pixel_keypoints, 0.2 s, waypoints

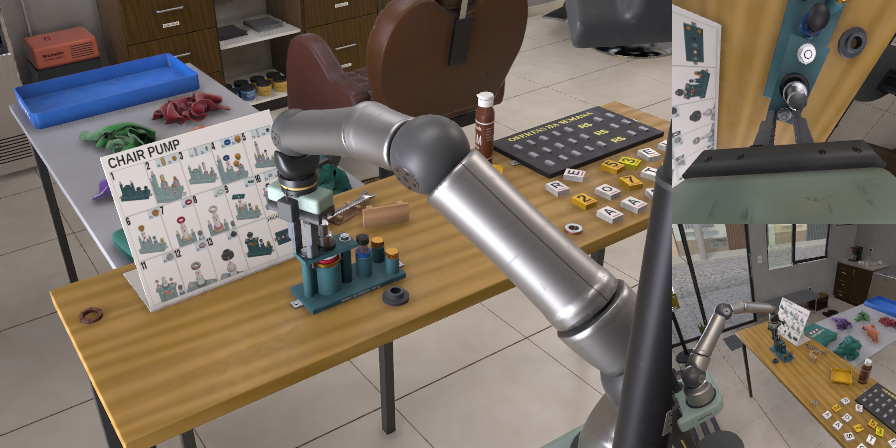R -56 42 1407, 5 86 51, 81 26 -52, 23. Base. Camera 861, -6 -86 -51

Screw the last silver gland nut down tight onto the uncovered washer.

R463445500458527501479539499 B500500500
